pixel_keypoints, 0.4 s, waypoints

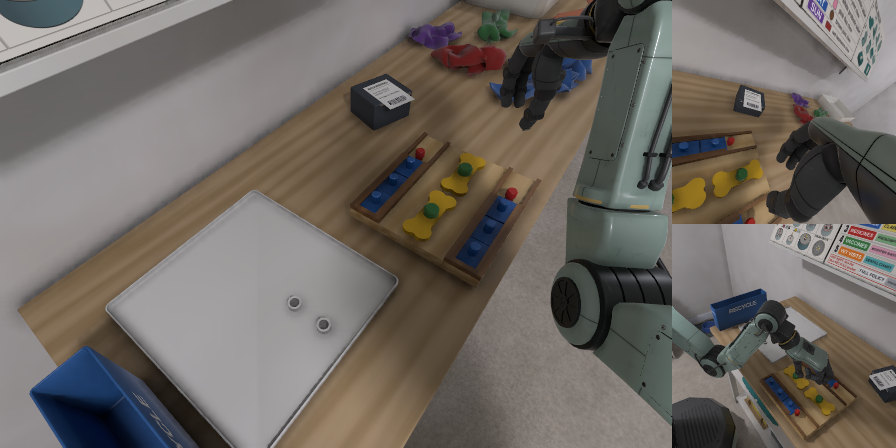R 312 -195 600, 3 63 78, -1 -78 63, 44, tips 20 25 149, 31 88 150, 8 88 150, -13 48 79. Base. Camera 573, -3 -63 -78

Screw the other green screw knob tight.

done
